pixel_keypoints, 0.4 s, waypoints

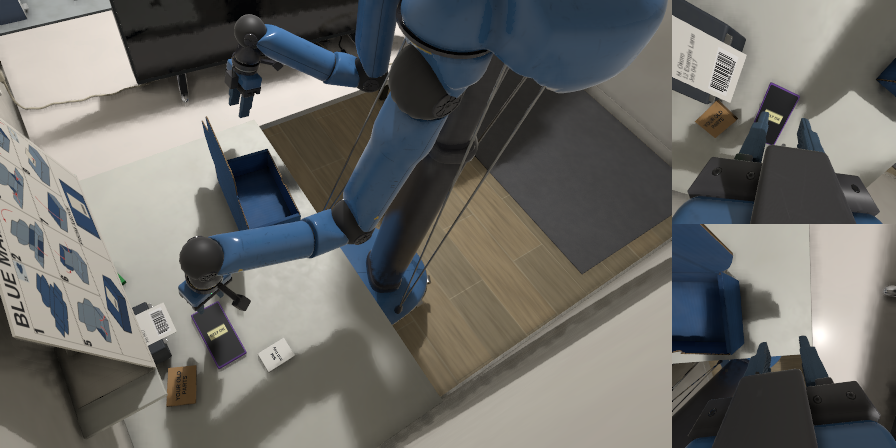R -264 -320 1255, -28 60 75, -59 -72 36, 42. L -276 162 995, -19 46 87, 66 -59 46, 43. Base. Camera 1877, 11 -51 -85

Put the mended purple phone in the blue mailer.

R409268500 L369611503400622507352662494 B500500500
